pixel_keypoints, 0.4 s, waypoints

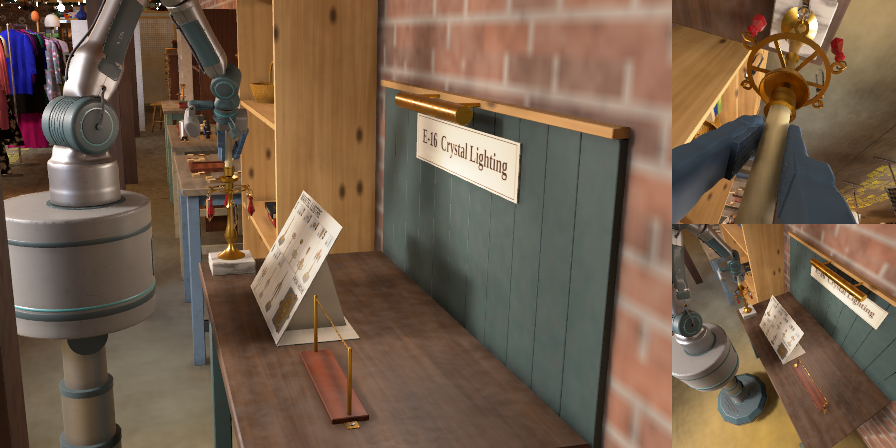R -316 -196 2212, -11 71 69, -98 4 -21, 20. Base. Camera 681, 0 -97 -24

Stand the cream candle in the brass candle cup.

R389349501395400500384400501 B500500500
